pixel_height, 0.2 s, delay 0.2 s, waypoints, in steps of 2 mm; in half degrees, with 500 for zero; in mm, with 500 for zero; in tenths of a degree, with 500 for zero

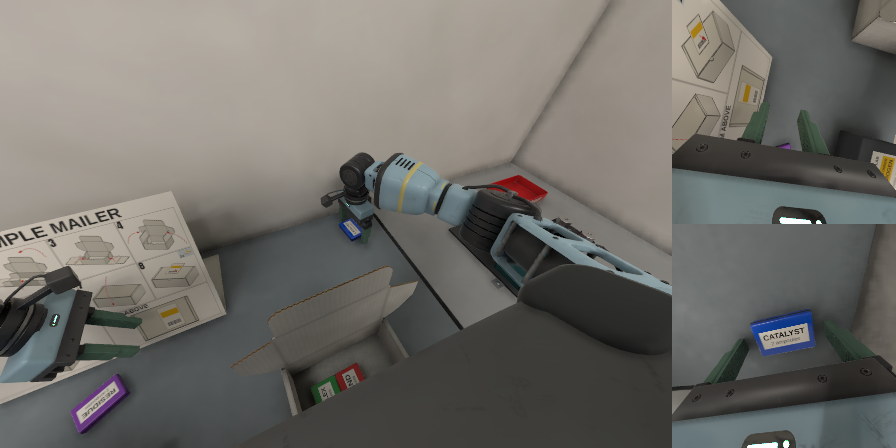R 54 537 492, 0 100 1, -52 -1 86, 106. L -354 425 135, 42 88 20, 43 0 -90, 40. Base. Camera 1334, 0 73 69, 100 0 0

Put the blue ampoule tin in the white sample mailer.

R353226399500499501476 L128336454501500501500 B499500500
